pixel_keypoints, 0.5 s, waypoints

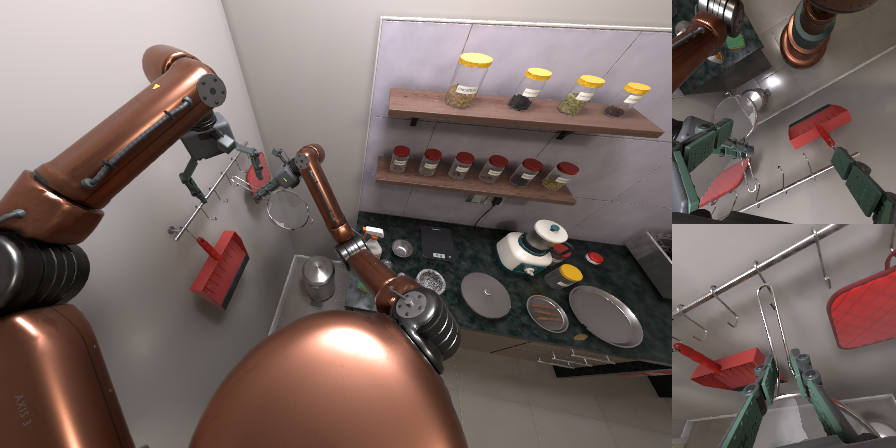R -294 -114 865, -81 44 40, 4 -63 78, 24. L -273 -94 594, 0 61 79, -82 46 -35, 138. Camera 1075, 0 -61 -79

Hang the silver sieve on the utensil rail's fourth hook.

R446438523424463532425459511 L378387499
